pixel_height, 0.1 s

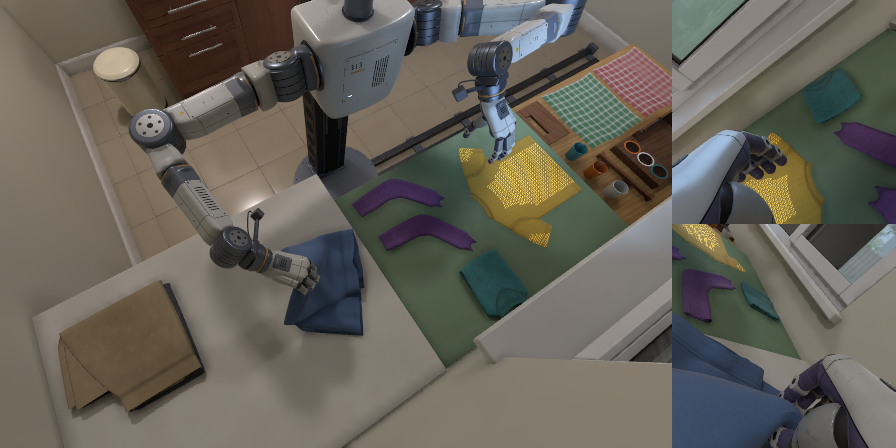R -56 815 176, 27 95 -16, 95 -29 -13, 5, tips 16 40 123, 21 60 126, 4 58 125, -12 55 121, -28 55 109. L 411 702 513, 0 100 0, -61 0 80, 83, tips 15 2 125, 21 -96 125, 4 -96 125, -13 -96 122, -28 -97 106. Base. Camera 914, 3 93 37, 100 -3 0

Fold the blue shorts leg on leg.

R310274110490493508495t503527487i499481493m501491496r500497499l500500500 L479145212500500500501t500500500i500500500m500500500r500500500l500500500 B500500500
